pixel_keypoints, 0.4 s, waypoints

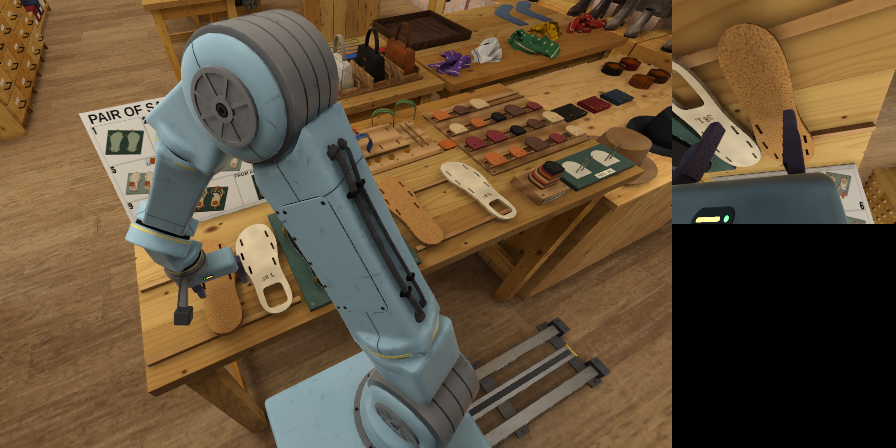R -260 132 636, 0 64 77, -92 31 -25, 72. Base. Camera 625, 0 -64 -77

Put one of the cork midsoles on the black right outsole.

R337552493383591494335615494
